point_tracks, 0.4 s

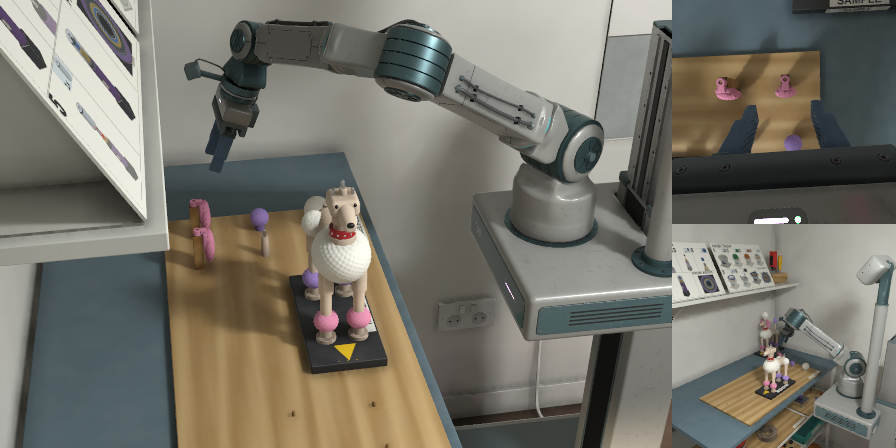R -217 -120 1821, -36 83 43, -22 -52 83, 55. Camera 1037, 0 -85 -53
0: (235.0, 96.2, 1.770)
1: (216.0, 165.4, 1.790)
2: (211.0, 145.8, 1.852)

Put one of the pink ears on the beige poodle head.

0: (232.7, 119.2, 1.791)
1: (212.2, 187.0, 1.810)
2: (208.9, 167.2, 1.873)
